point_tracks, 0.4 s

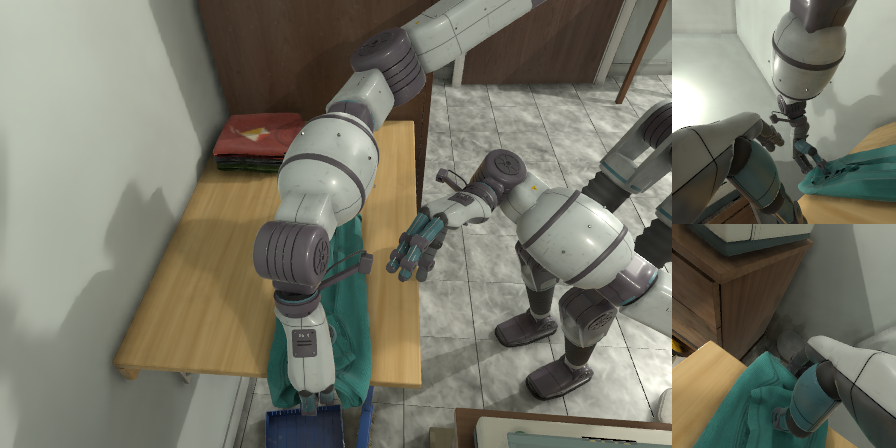R -22 244 734, 7 47 88, -1 88 -47, 34, tips 21 29 153, 29 81 153, 6 85 154. L 130 77 756, -47 88 6, 45 19 87, 114, tips 22 10 153, 30 -125 155, 6 -126 154. Base. Camera 1491, -7 -69 -72
0: (313.4, 355.3, 0.629)
1: (322.2, 353.4, 0.747)
2: (321.5, 387.3, 0.722)
3: (0.021, 0.029, 0.153)
4: (0.029, 0.081, 0.153)
5: (0.006, 0.085, 0.154)
10: (445.5, 206.3, 0.749)
11: (422.3, 271.8, 0.815)
12: (398.3, 264.1, 0.698)
13: (0.022, 0.010, 0.153)
14: (0.030, -0.125, 0.155)
15: (0.006, -0.126, 0.154)
base: (0.000, 0.000, 0.000)

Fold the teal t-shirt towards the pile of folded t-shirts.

0: (313.9, 333.9, 0.644)
1: (322.7, 350.8, 0.754)
2: (321.2, 384.6, 0.716)
3: (0.022, 0.030, 0.153)
4: (0.029, 0.087, 0.155)
5: (0.006, 0.087, 0.155)
10: (445.0, 206.5, 0.749)
11: (421.9, 272.0, 0.815)
12: (397.9, 264.4, 0.698)
